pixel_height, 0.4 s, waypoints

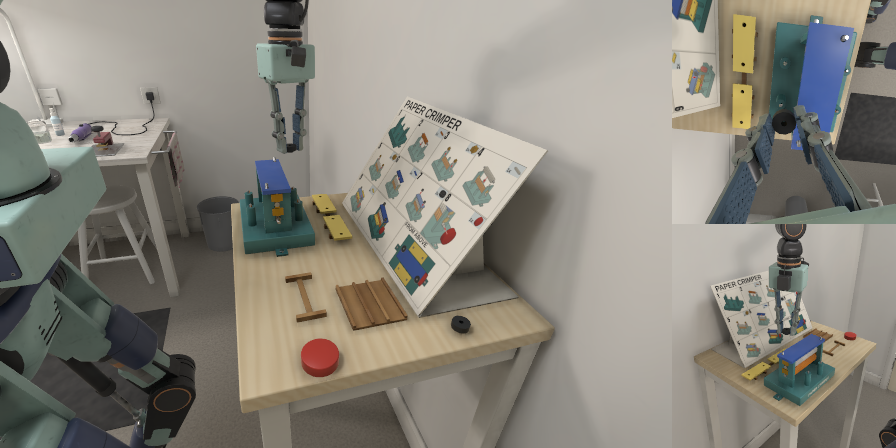R -93 209 729, 0 100 0, -79 0 -61, 27. Base. Camera 399, 1 49 87, 100 -2 0

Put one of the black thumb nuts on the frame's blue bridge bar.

R273138181500429500495 B500500500
